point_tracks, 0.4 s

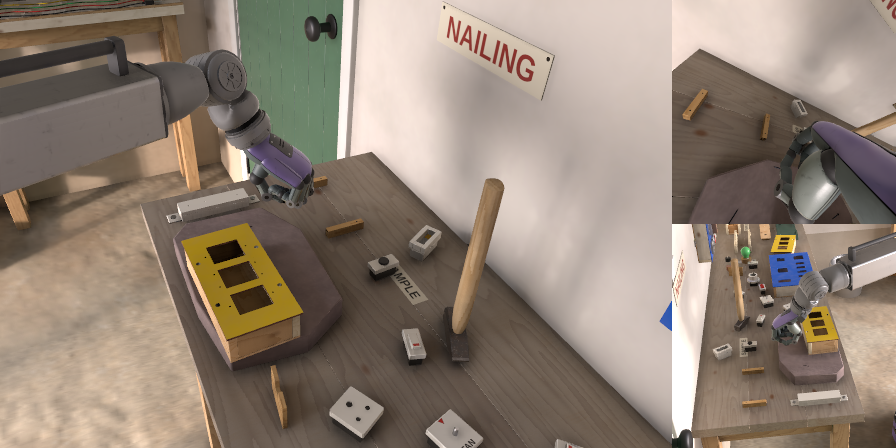R -85 -29 855, -18 78 61, 98 12 13, 0, tips 17 43 102, 21 52 102, 7 34 81, -8 30 73, -17 31 65. Base. Camera 601, 3 -79 -62
0: (290.8, 138.3, 0.782)
1: (274.8, 203.7, 0.853)
2: (287.5, 205.4, 0.856)
3: (0.017, 0.043, 0.102)
4: (0.021, 0.052, 0.102)
5: (0.007, 0.034, 0.081)
6: (-0.008, 0.030, 0.073)
7: (-0.017, 0.031, 0.065)
base: (0.000, 0.000, 0.000)

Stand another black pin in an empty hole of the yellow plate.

0: (286.7, 133.6, 0.776)
1: (275.2, 204.1, 0.841)
2: (288.0, 204.0, 0.845)
3: (0.018, 0.045, 0.102)
4: (0.021, 0.048, 0.099)
5: (0.007, 0.034, 0.080)
6: (-0.008, 0.030, 0.072)
7: (-0.017, 0.032, 0.065)
